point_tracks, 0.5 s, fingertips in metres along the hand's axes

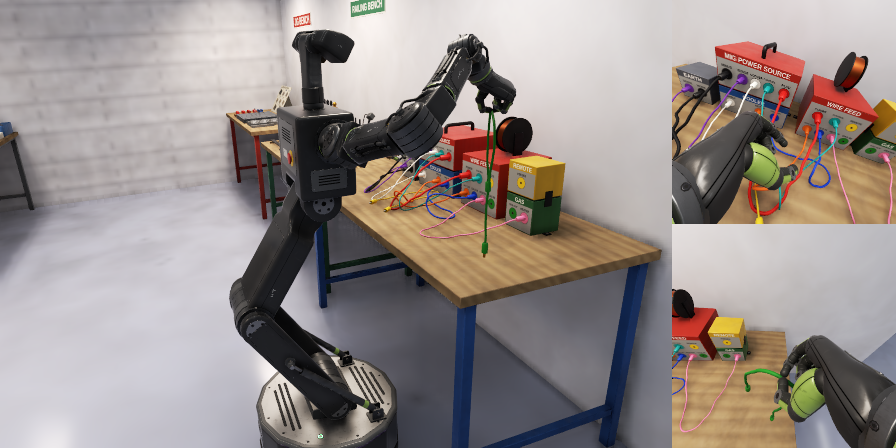R 417 -291 1298, 6 66 75, 100 -4 -4, 0, tips 18 36 107, 20 51 108, 7 45 62, -10 43 56, -22 42 51. L 259 -269 1974, 63 73 -27, -64 30 -71, 18, tips 15 -23 124, 15 -70 126, 6 -43 74, -10 -40 66, -21 -39 60. Base. Camera 1457, -5 -94 -34
0: (501.0, 73.1, 1.207)
1: (488.2, 113.4, 1.298)
2: (495.8, 113.0, 1.297)
3 thumb: (0.018, 0.036, 0.107)
4 index: (0.020, 0.051, 0.108)
5 middle: (0.007, 0.045, 0.062)
6 ring: (-0.010, 0.043, 0.056)
7 little: (-0.022, 0.042, 0.051)
10: (379.7, 136.2, 2.006)
11: (396.5, 157.4, 1.961)
12: (401.8, 155.5, 1.988)
13 thumb: (0.015, -0.023, 0.124)
14 index: (0.015, -0.070, 0.126)
15 middle: (0.006, -0.043, 0.074)
16 ring: (-0.010, -0.040, 0.066)
17 little: (-0.021, -0.039, 0.060)
base: (0.000, 0.000, 0.000)

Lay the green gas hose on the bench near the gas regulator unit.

0: (503.0, 73.8, 1.208)
1: (489.9, 114.0, 1.299)
2: (497.5, 113.7, 1.298)
3 thumb: (0.019, 0.048, 0.100)
4 index: (0.022, 0.041, 0.101)
5 middle: (0.006, 0.045, 0.063)
6 ring: (-0.010, 0.043, 0.055)
7 little: (-0.021, 0.042, 0.051)
10: (380.6, 136.3, 2.007)
11: (397.4, 157.6, 1.961)
12: (402.6, 155.7, 1.988)
13 thumb: (0.015, -0.023, 0.125)
15 middle: (0.006, -0.043, 0.073)
